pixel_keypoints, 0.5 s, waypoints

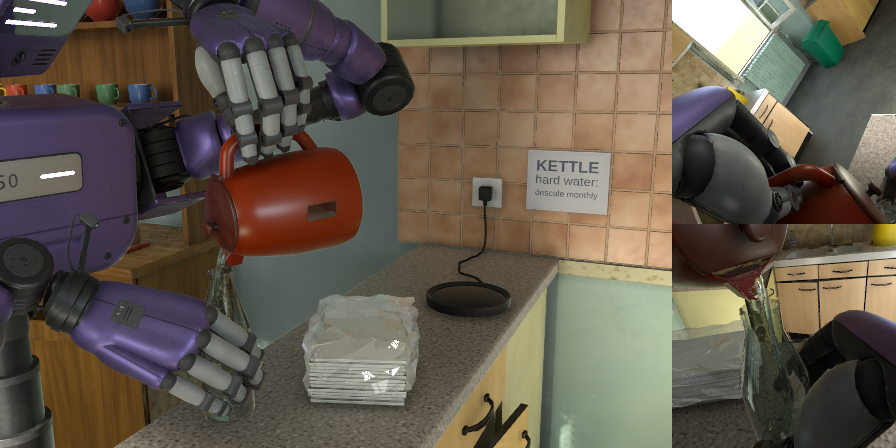R -172 220 1121, 43 57 70, 85 0 -53, 72, tips 27 30 218, 36 127 220, 8 129 220, -22 122 213, -48 125 191. L -125 -116 1074, 24 97 8, -42 3 91, 0, tips 27 -71 215, 37 -92 220, 8 -87 216, -21 -88 213, -48 -95 191. Camera 552, -2 -97 -23

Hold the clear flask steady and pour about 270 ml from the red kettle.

R346654500373703496409711503t501514498i500491498m500495499r500500500l500500500 L392263496412381498417378498t502473489i498517493m500501499r501509495l500500500
